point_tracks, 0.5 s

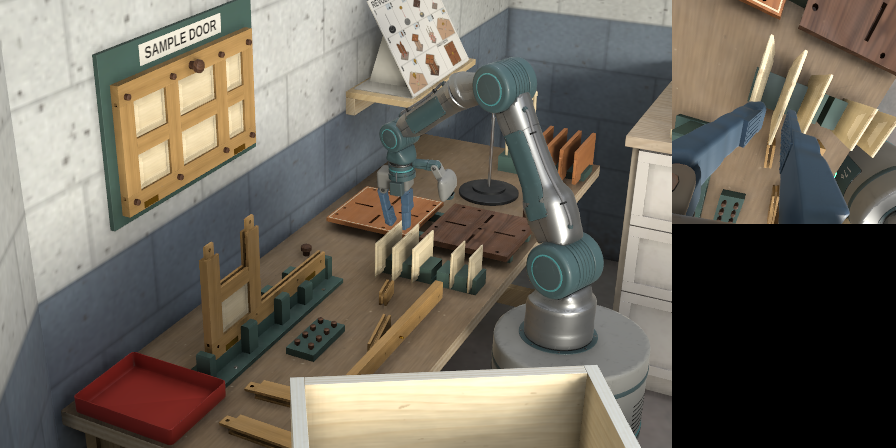R 173 -2 2707, 7 87 48, 91 14 -39, 24. Base. Camera 1310, 0 -90 -43
0: (401.0, 179.8, 2.650)
1: (394.8, 220.8, 2.716)
2: (411.2, 223.2, 2.699)
base: (0.000, 0.000, 0.000)

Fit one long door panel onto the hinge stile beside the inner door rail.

0: (408.4, 183.1, 2.677)
1: (399.7, 224.6, 2.737)
2: (415.4, 228.0, 2.718)
